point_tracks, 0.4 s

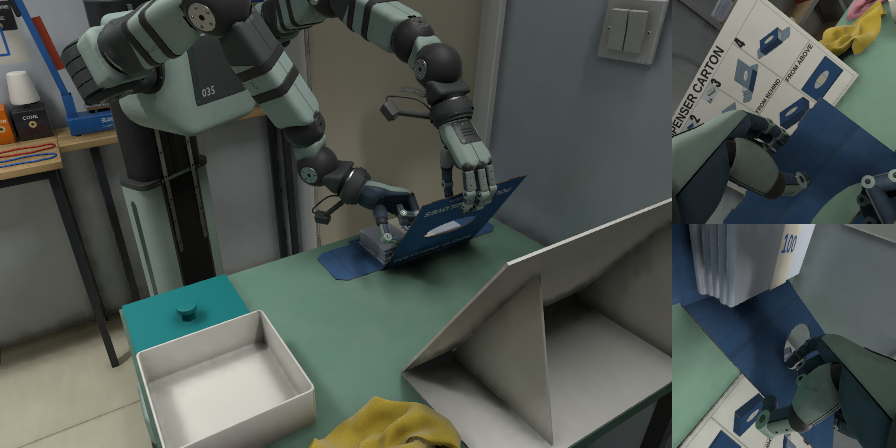R 126 25 825, 42 80 -42, 88 -25 40, 27, tips 14 13 91, 13 66 92, 5 38 52, -8 37 47. L 186 -37 769, 3 86 51, -40 -46 79, 34, tips 12 -16 104, 18 -63 105, 4 -63 105, -11 -63 102. Base. Camera 516, -4 -87 -48
0: (378.4, 182.2, 0.876)
1: (400.2, 242.4, 0.816)
2: (423.6, 234.9, 0.835)
3: (0.014, 0.013, 0.091)
4: (0.013, 0.066, 0.092)
5: (0.005, 0.038, 0.052)
6: (-0.008, 0.037, 0.047)
10: (465.0, 122.8, 0.707)
11: (447.0, 191.1, 0.791)
12: (468.1, 206.3, 0.747)
13: (0.012, -0.016, 0.104)
14: (0.018, -0.063, 0.105)
15: (0.004, -0.063, 0.105)
16: (-0.011, -0.063, 0.102)
base: (0.000, 0.000, 0.000)

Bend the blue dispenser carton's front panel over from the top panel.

0: (378.3, 182.2, 0.876)
1: (404.1, 241.1, 0.819)
2: (419.8, 236.1, 0.831)
3: (0.015, 0.025, 0.088)
4: (0.014, 0.055, 0.088)
6: (-0.008, 0.036, 0.047)
10: (465.1, 122.7, 0.707)
11: (448.6, 192.2, 0.787)
12: (466.3, 204.9, 0.751)
13: (0.012, -0.020, 0.104)
14: (0.018, -0.058, 0.105)
15: (0.004, -0.058, 0.105)
16: (-0.011, -0.058, 0.102)
